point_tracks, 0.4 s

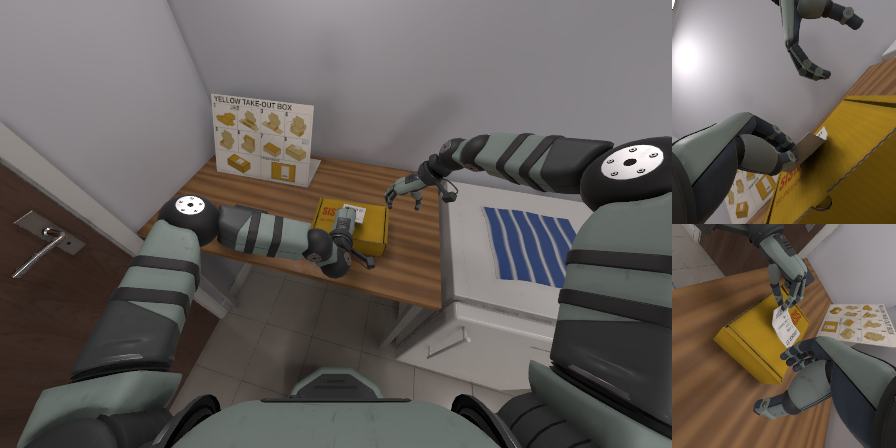R 199 -53 662, 14 60 79, -96 -12 27, 63, tips 13 1 105, 18 77 105, 3 78 105, -11 77 102. L 40 -12 671, 8 -2 100, -15 99 3, 0, tips 12 -35 104, 19 -43 104, 6 -44 104, -9 -36 47. Base. Head 0 52. Camera 635, 0 -62 -79
0: (406.9, 173.7, 0.568)
1: (417.2, 206.6, 0.651)
2: (388.1, 203.7, 0.673)
3: (0.013, 0.001, 0.105)
4: (0.018, 0.077, 0.105)
5: (0.003, 0.078, 0.105)
6: (-0.011, 0.077, 0.102)
10: (347.3, 219.4, 0.552)
11: (347.9, 222.4, 0.672)
12: (348.9, 215.8, 0.671)
13: (0.012, -0.035, 0.104)
14: (0.019, -0.043, 0.104)
15: (0.006, -0.044, 0.104)
16: (-0.009, -0.036, 0.047)
base: (0.000, 0.000, 0.000)
head: (-0.001, 0.900)

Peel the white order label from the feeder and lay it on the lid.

5: (0.003, 0.078, 0.106)
6: (-0.010, 0.077, 0.103)
10: (349.0, 218.1, 0.547)
11: (348.5, 221.3, 0.667)
12: (349.1, 214.6, 0.667)
13: (0.014, -0.048, 0.099)
14: (0.018, -0.035, 0.101)
15: (0.005, -0.039, 0.102)
16: (-0.009, -0.036, 0.048)
head: (-0.002, 0.897)
